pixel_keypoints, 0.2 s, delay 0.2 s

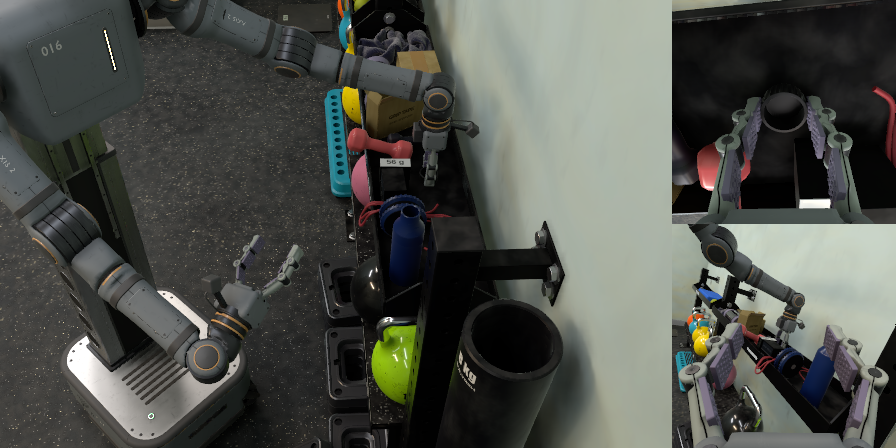R -105 43 1198, 46 -81 37, 78 17 -60, 80. L 222 -125 1613, 0 70 72, -2 72 -70, 44. Camera 1930, 0 -70 -72

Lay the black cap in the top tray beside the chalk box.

R406620500420526500461543500 L596362500592438496590404505
